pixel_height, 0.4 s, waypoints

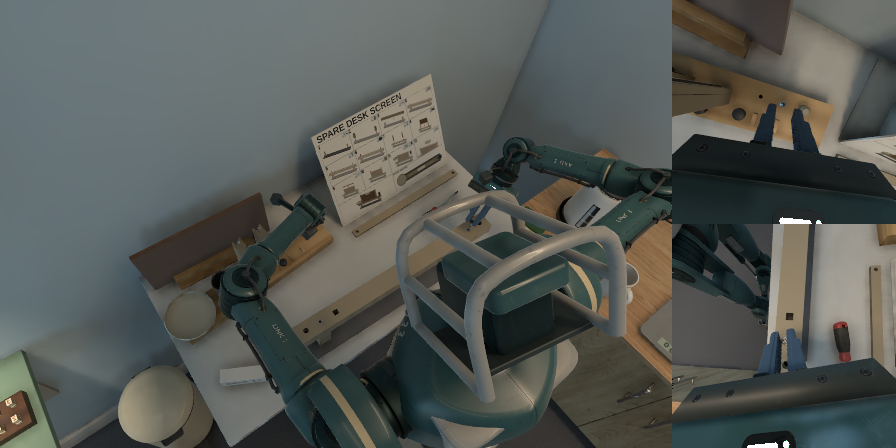R 357 1044 636, -38 82 -43, -75 0 67, 10. L -113 1129 646, -24 94 24, 70 0 71, 23. Base. Camera 1220, 0 86 51, 100 0 0

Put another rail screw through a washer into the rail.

R472218177500500500491 L292235056
